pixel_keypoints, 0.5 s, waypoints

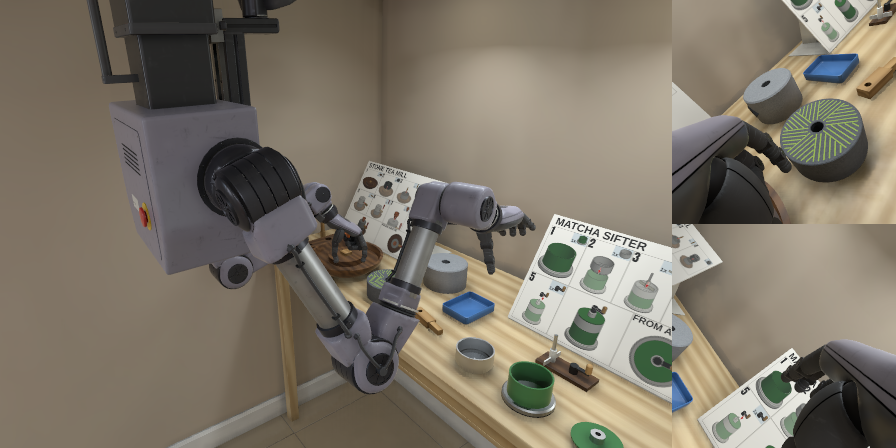R 343 53 940, 38 78 51, 51 -63 58, 96, tips 15 -12 123, 26 105 124, 5 106 125, -16 106 122, -40 102 103. L 42 102 1357, 3 97 25, -99 6 -12, 44, tips 15 -6 124, 24 -86 126, 5 -44 74, -11 -40 66, -27 -38 60. Base. Camera 688, -3 -93 -36

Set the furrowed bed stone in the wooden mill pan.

R650468500653564500669510500t500500500i500500500m500500500r500500500l500500500 L522503476524558497546553468t500500500i500500500m500501500r500500500
